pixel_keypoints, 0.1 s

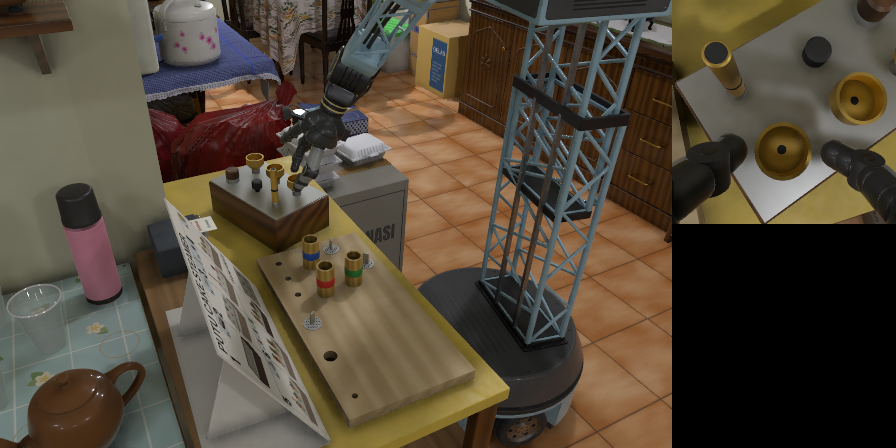R -90 -121 1354, -44 74 50, -15 -61 78, 56, tips 0 -40 176, 30 125 157, 0 39 178, -30 123 158. Camera 1595, -1 -83 -55

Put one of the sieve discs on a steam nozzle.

R488354481465430479464403485t500500500i500500500m500501500r500501499
